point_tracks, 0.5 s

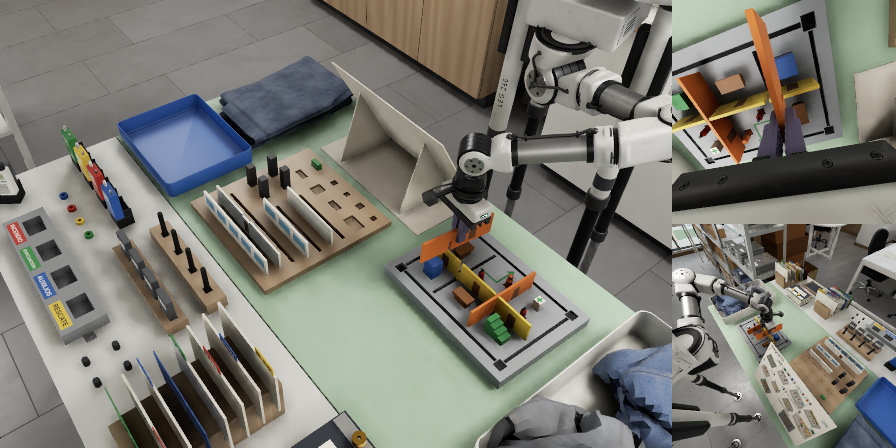R 265 23 1373, -1 70 71, -50 -62 60, 5. Base. Camera 1138, 0 -70 -71
0: (466.3, 193.1, 1.287)
1: (461.4, 237.6, 1.365)
2: (454.2, 230.2, 1.380)
base: (0.000, 0.000, 0.000)

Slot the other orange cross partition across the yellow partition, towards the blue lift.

0: (479.8, 201.0, 1.288)
1: (474.2, 244.2, 1.368)
2: (467.7, 238.5, 1.379)
